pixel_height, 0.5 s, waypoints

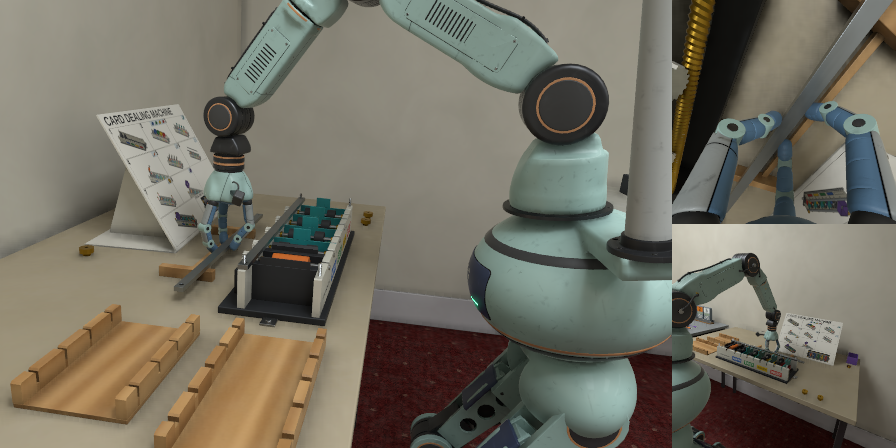R -194 337 973, 0 100 0, -99 0 13, 35, tips 0 -11 147, 28 18 147, -28 18 147. Base. Camera 368, 2 28 96, 100 -7 0

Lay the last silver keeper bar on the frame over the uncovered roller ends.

R227242031500500500485t500504498i501494499m500493498 B500500500
